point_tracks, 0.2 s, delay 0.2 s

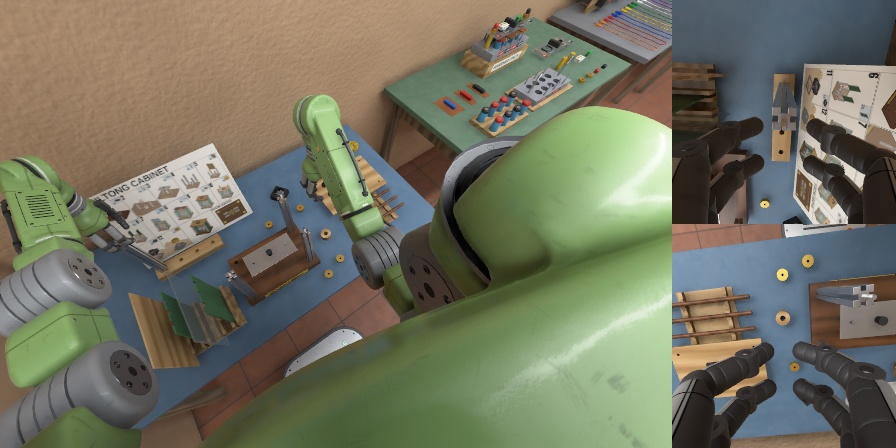R -38 -95 749, 0 47 88, -87 44 -24, 15, tips 18 -16 147, 18 15 146, -18 15 146, -18 -15 146. L -595 33 726, 0 47 88, -59 -71 38, 36, tips 18 26 147, 18 -26 147, -18 -26 147, -18 26 146. Base. Camera 1671, 0 -47 -88
0: (319.2, 160.8, 0.643)
1: (326.8, 187.0, 0.753)
2: (316.1, 192.0, 0.745)
3: (0.018, -0.016, 0.147)
4: (0.018, 0.015, 0.146)
5: (-0.018, 0.015, 0.146)
6: (-0.018, -0.015, 0.146)
10: (83.0, 213.1, 0.621)
11: (116.8, 227.8, 0.737)
12: (122.5, 242.6, 0.716)
13: (0.018, 0.026, 0.147)
14: (0.018, -0.026, 0.147)
15: (-0.018, -0.026, 0.147)
16: (-0.018, 0.026, 0.146)
base: (0.000, 0.000, 0.000)

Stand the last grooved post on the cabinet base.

0: (319.2, 160.8, 0.643)
1: (326.8, 187.1, 0.752)
2: (316.1, 192.1, 0.744)
3: (0.018, -0.015, 0.147)
4: (0.018, 0.016, 0.146)
5: (-0.018, 0.016, 0.146)
10: (93.8, 219.6, 0.649)
11: (125.5, 234.8, 0.762)
12: (129.6, 245.0, 0.747)
13: (0.018, 0.018, 0.147)
14: (0.018, -0.018, 0.147)
15: (-0.018, -0.018, 0.147)
16: (-0.018, 0.019, 0.146)
